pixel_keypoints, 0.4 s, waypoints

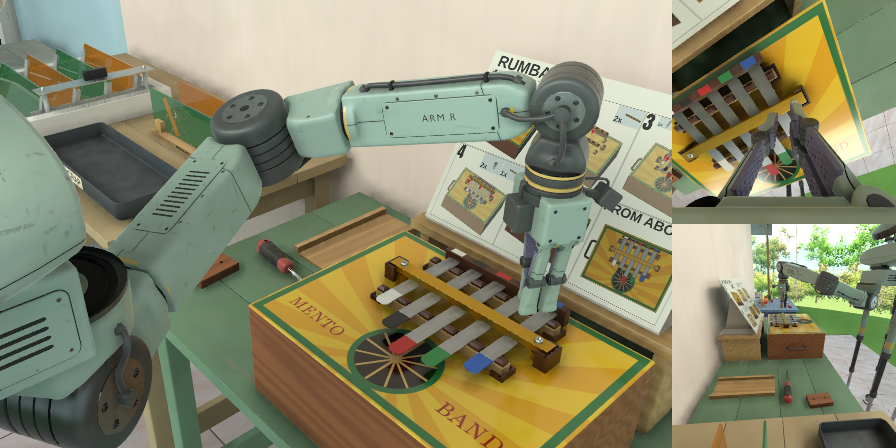R 241 85 826, 0 87 50, 22 49 -85, 15. Base. Camera 737, 0 -87 -50

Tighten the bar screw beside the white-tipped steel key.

R682430523656553515682568527 B500500500
